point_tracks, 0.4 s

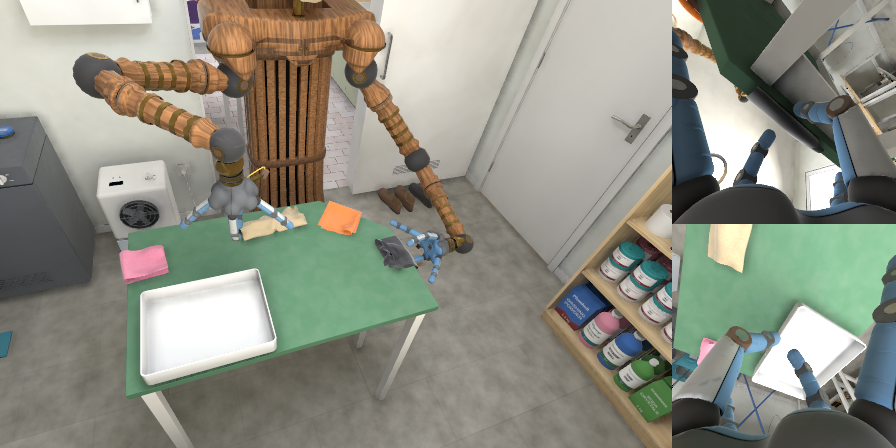R -279 15 1081, -10 70 70, 8 71 -70, 22, tips 0 -21 179, 146 0 157, 0 21 179, -146 0 157. L 264 96 1403, -88 6 -46, -28 73 63, 46, tips 0 33 179, 146 0 158, 0 -33 179, -145 0 158. Base. Camera 1860, 9 -70 -70
0: (233.3, 196.7, 0.997)
1: (237.9, 223.2, 1.096)
2: (236.5, 233.8, 1.066)
3: (0.000, -0.021, 0.179)
4: (0.146, 0.000, 0.157)
5: (0.000, 0.021, 0.179)
6: (-0.146, 0.000, 0.157)
10: (431.3, 246.2, 1.459)
11: (402.9, 255.0, 1.424)
12: (410.0, 242.8, 1.383)
13: (0.000, 0.033, 0.179)
14: (0.146, 0.000, 0.158)
15: (0.000, -0.033, 0.179)
16: (-0.145, 0.000, 0.158)
base: (0.000, 0.000, 0.000)

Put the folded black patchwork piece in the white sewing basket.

0: (233.3, 196.7, 0.997)
1: (237.8, 223.2, 1.096)
2: (236.4, 233.7, 1.067)
6: (-0.145, 0.000, 0.158)
10: (430.9, 246.6, 1.458)
11: (402.7, 254.6, 1.420)
12: (410.3, 242.3, 1.380)
